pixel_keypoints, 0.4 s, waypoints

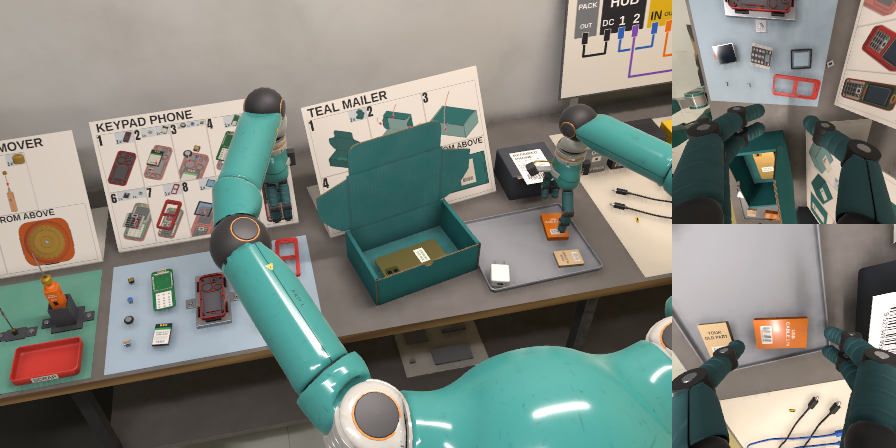R 484 -33 1482, 5 70 71, -2 -71 70, 88, tips 0 -53 146, 12 52 147, -12 52 147. L -112 -37 1361, 6 72 69, -18 -67 72, 42, tips 0 30 145, 12 -29 146, -12 -29 146. Base. Camera 1096, -6 -72 -69

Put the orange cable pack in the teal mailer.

R728423508725512506713458509t500500500i500500500m500500500 L436401500442456501446487498t500500500i500500500m500500500 B500500500
